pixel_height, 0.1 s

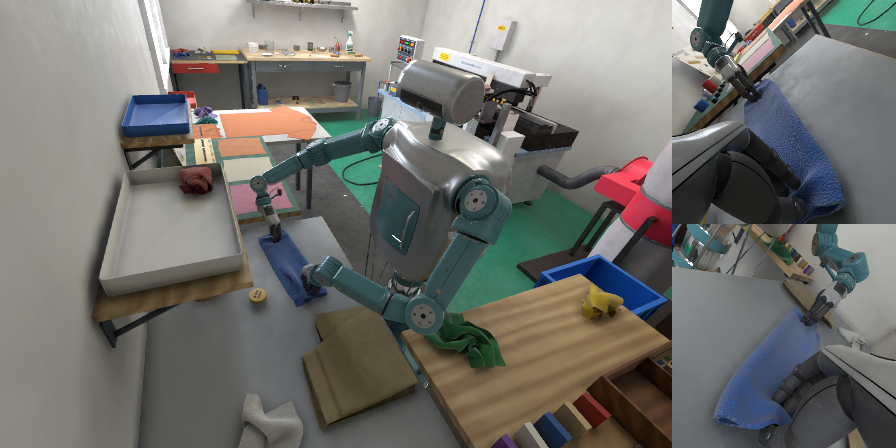R -191 843 1021, 4 99 -9, 47 -10 -88, 24, tips 16 26 124, 21 66 125, 4 65 125. L -22 840 750, -2 100 3, 56 4 -83, 9, tips 15 -30 125, 21 -54 126, 4 -55 126. Base. Camera 860, 4 59 80, 100 -7 0

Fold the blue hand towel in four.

R274237014498500499493t499504500i500496500m500496501 L311289016500500499491t500499500i500507498m500507499 B500500500
